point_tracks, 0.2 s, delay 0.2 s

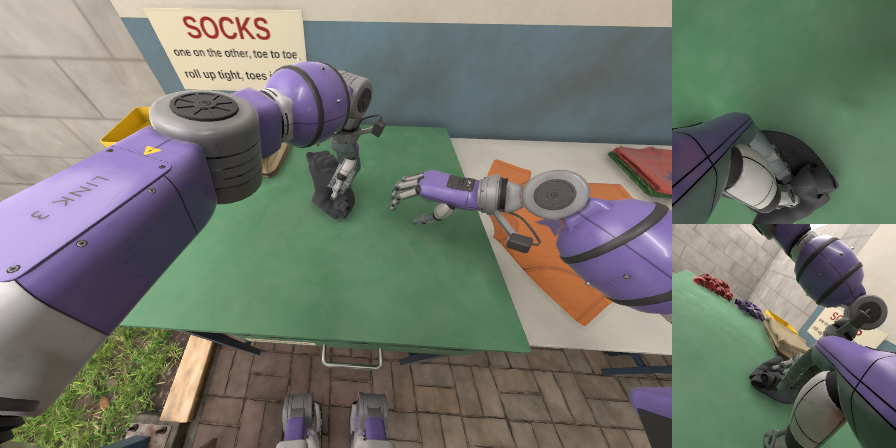R 150 -25 474, -37 35 86, -80 -59 -10, 41, tips 15 19 124, 21 75 125, 4 75 125, -13 76 122. L 3 -74 565, -39 89 25, -40 8 -91, 2, tips 15 -36 126, 19 -53 126, 4 -53 126, -13 -48 122. Base. Head 0 55. Camera 1277, 0 -57 -82
0: (452.1, 182.5, 0.371)
1: (416.7, 219.9, 0.477)
2: (394.5, 202.6, 0.471)
3: (0.015, 0.019, 0.124)
4: (0.021, 0.075, 0.125)
5: (0.004, 0.075, 0.125)
6: (-0.013, 0.076, 0.122)
10: (355.8, 147.3, 0.535)
11: (334.3, 193.3, 0.555)
12: (337.8, 193.7, 0.575)
13: (0.015, -0.036, 0.126)
14: (0.019, -0.053, 0.126)
15: (0.004, -0.053, 0.126)
16: (-0.013, -0.048, 0.122)
base: (0.000, 0.000, 0.000)
head: (-0.001, 0.961)

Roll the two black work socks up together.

0: (452.0, 182.5, 0.371)
1: (416.7, 219.9, 0.477)
2: (394.5, 202.6, 0.471)
10: (354.2, 144.6, 0.521)
11: (335.3, 192.2, 0.559)
12: (338.8, 191.4, 0.576)
13: (0.015, -0.038, 0.124)
14: (0.021, -0.056, 0.125)
15: (0.004, -0.057, 0.125)
16: (-0.012, -0.054, 0.121)
